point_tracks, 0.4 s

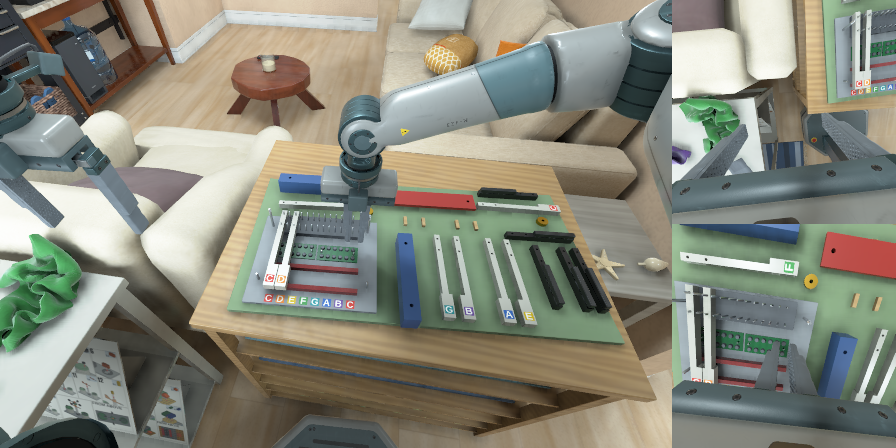R 39 23 644, -1 64 77, 100 7 -5, 16. L -365 -6 460, 0 64 77, 100 7 -6, 128. Base. Camera 587, 0 -64 -77
0: (356.9, 193.5, 0.551)
1: (345.1, 233.1, 0.645)
2: (361.8, 234.3, 0.643)
10: (33.5, 154.9, 0.368)
11: (140.8, 222.6, 0.456)
12: (48.0, 215.9, 0.465)
base: (0.000, 0.000, 0.000)

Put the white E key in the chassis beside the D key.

0: (427.3, 200.2, 0.541)
1: (405.3, 239.8, 0.634)
2: (422.5, 241.0, 0.632)
10: (33.4, 154.7, 0.368)
11: (140.7, 222.5, 0.456)
12: (47.8, 215.7, 0.464)
